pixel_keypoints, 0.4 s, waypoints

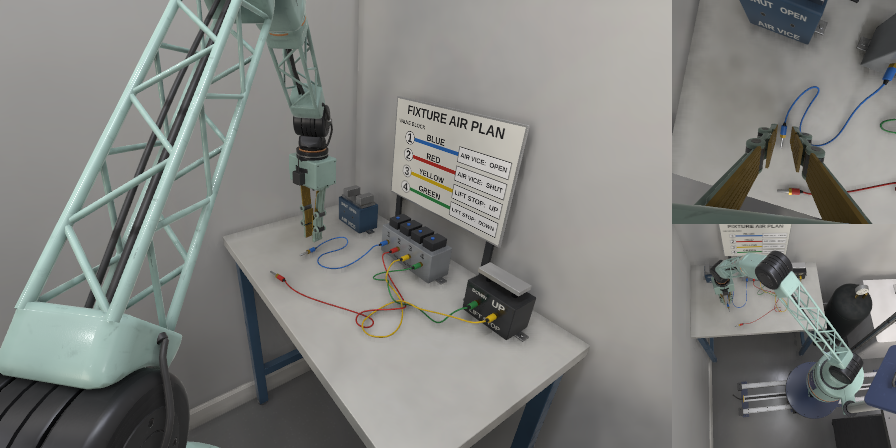R -71 23 1161, -2 89 46, 69 34 -64, 27. Camera 1485, 0 -88 -48

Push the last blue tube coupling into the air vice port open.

R477477521472524520482533520
